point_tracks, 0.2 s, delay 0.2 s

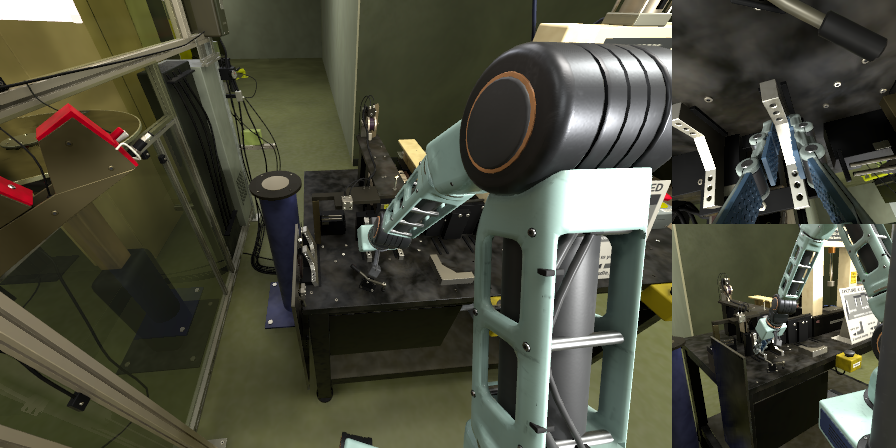R 96 59 792, -6 17 98, -100 6 -7, 13. Base. Camera 610, 0 -76 -65
0: (374.8, 238.3, 0.674)
1: (372.0, 242.3, 0.794)
2: (361.1, 242.9, 0.791)
base: (0.000, 0.000, 0.000)

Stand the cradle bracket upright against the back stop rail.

0: (373.7, 237.9, 0.688)
1: (369.2, 242.4, 0.807)
2: (362.7, 242.7, 0.805)
